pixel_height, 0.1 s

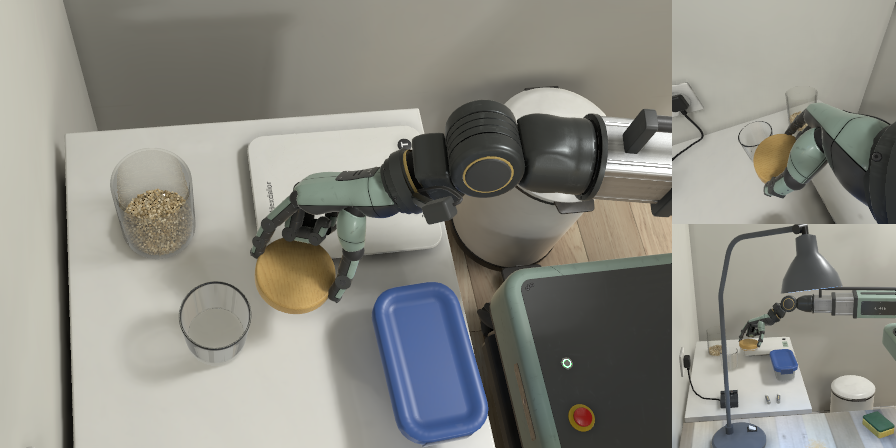R 57 823 327, -30 77 -56, -88 0 47, 53, tips 16 1 125, 15 93 126, 6 45 63, -10 43 56. Camera 923, 11 90 42, 99 -12 0

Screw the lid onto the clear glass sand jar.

R273231155488506507485t501525499i501475500m500500500r500500500
